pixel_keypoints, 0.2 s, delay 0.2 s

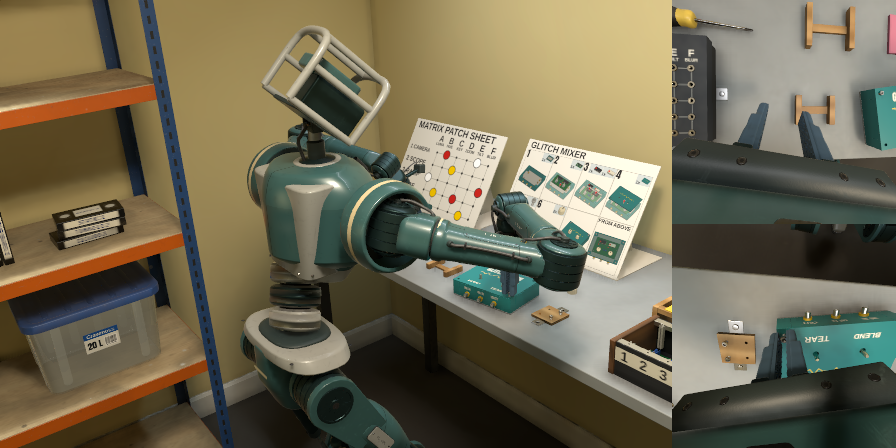R 405 152 1602, 8 92 38, -77 -18 61, 8. L 236 2 1882, 51 72 47, 37 31 -88, 40. Base. Camera 828, -9 -93 -37

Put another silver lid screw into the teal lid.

R672530502675601503667598501 L564451500589505500579495500 B500500500
